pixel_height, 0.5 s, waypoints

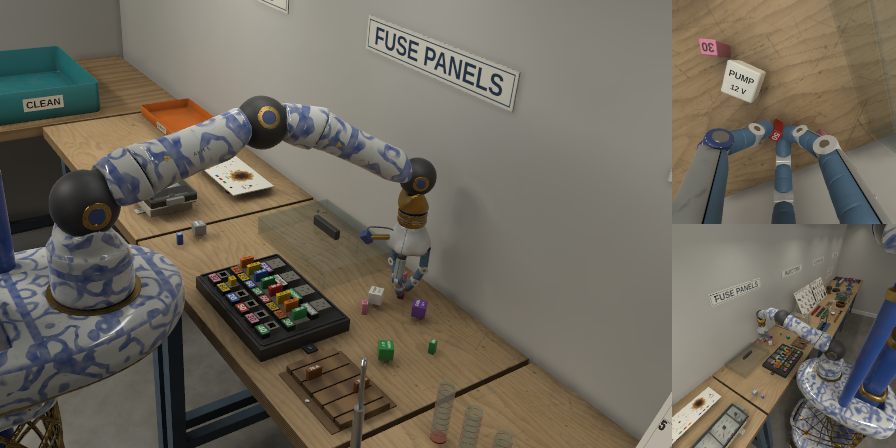R 199 845 1312, 0 100 0, 40 0 91, 8, tips 0 -22 147, 6 3 147, -6 3 148. Base. Camera 874, 3 48 88, 100 -7 0

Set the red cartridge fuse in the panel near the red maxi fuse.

R403279040500501500512t500521489i472484476m529484476 B500500500
